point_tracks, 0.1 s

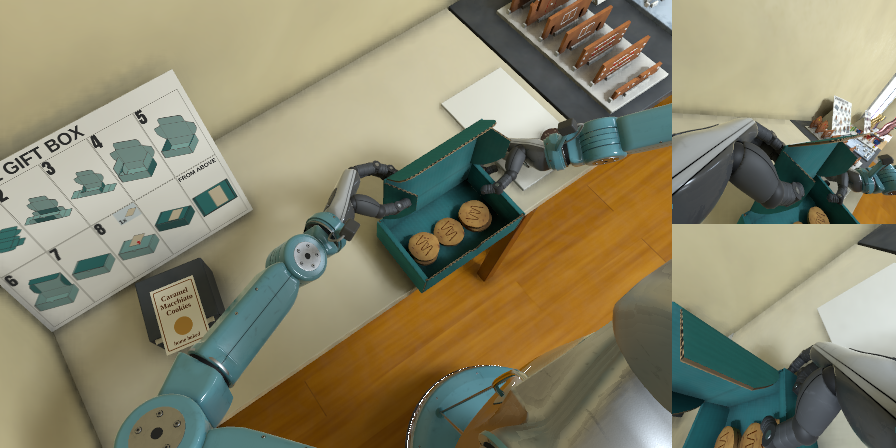R 250 -82 957, -78 62 6, -38 -54 75, 41, tips 15 8 117, 15 85 118, 6 43 74. L 99 -55 833, 91 -7 41, 27 85 -46, 35, tips 15 -21 124, 21 -71 125, 4 -71 125. Base. Camera 900, -6 -41 -91
0: (522.9, 137.2, 0.950)
1: (480.5, 186.6, 0.934)
2: (461.4, 170.8, 0.980)
3: (0.015, 0.008, 0.117)
4: (0.015, 0.085, 0.118)
5: (0.006, 0.043, 0.074)
10: (328.1, 191.4, 0.783)
11: (402.2, 202.5, 0.820)
12: (391.3, 174.6, 0.845)
13: (0.015, -0.021, 0.124)
14: (0.021, -0.071, 0.125)
15: (0.004, -0.071, 0.125)
base: (0.000, 0.000, 0.000)

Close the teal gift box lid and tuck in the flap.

0: (522.9, 139.4, 0.957)
1: (478.2, 186.5, 0.947)
2: (463.9, 174.3, 0.981)
3: (0.003, 0.013, 0.116)
5: (0.006, 0.044, 0.074)
10: (329.4, 189.3, 0.786)
11: (402.9, 199.5, 0.824)
12: (392.6, 173.5, 0.847)
13: (0.016, -0.021, 0.124)
14: (0.021, -0.067, 0.125)
15: (0.004, -0.067, 0.125)
